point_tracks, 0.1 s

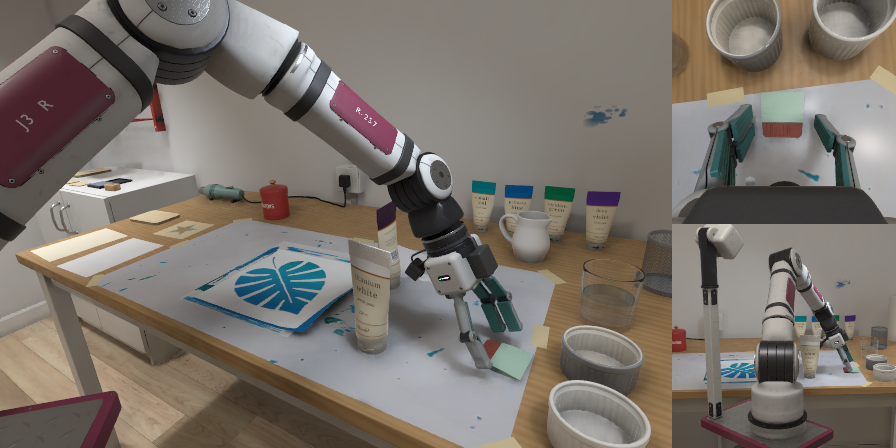R 223 164 556, 44 89 8, -64 37 -68, 77. Camera 387, -7 -94 -33
0: (456.9, 263.4, 0.547)
1: (504.0, 319.6, 0.589)
2: (479.0, 359.0, 0.523)

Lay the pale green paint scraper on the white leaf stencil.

0: (456.8, 265.9, 0.549)
1: (503.8, 321.8, 0.591)
2: (478.8, 361.4, 0.525)
